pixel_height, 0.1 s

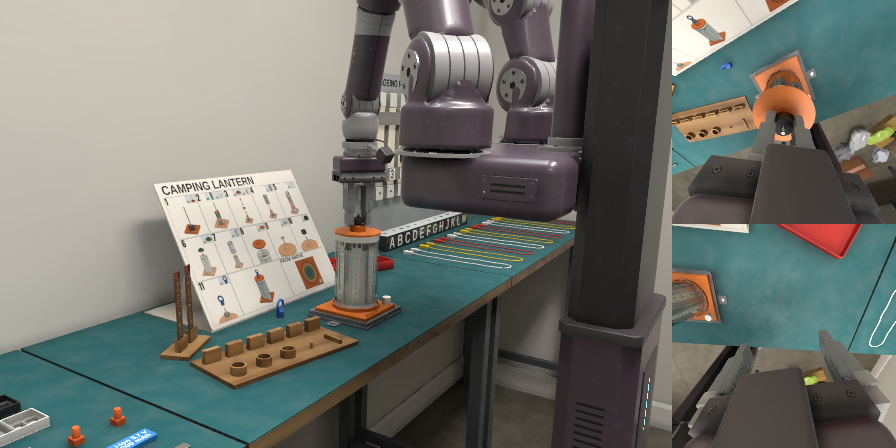R 197 190 1416, 1 100 -1, 33 0 94, 94. L 47 207 1212, 0 100 0, 94 0 35, 25. Base. Camera 407, 0 18 98, 100 -2 0

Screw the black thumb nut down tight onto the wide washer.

R418196217500500500500 L357217200500550501475 B500500500
